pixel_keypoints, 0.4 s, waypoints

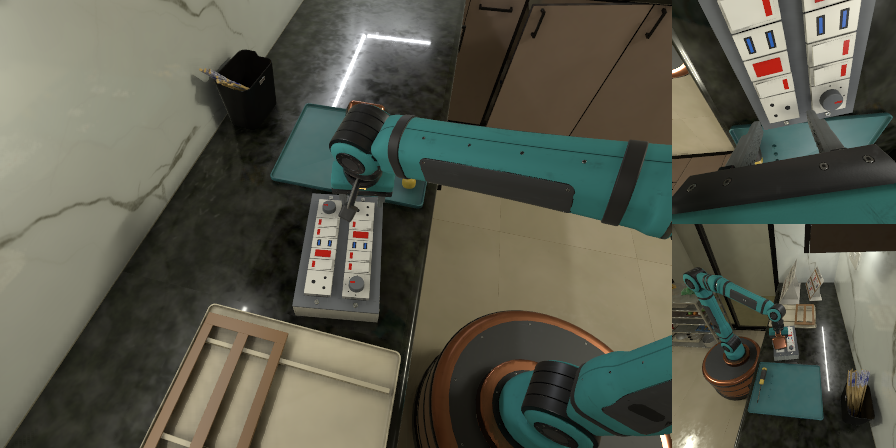R 54 -50 760, 6 34 94, -99 -7 8, 62. Base. Camera 692, -3 -57 -82

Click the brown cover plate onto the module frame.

R489460368514501389475497389 B500499501
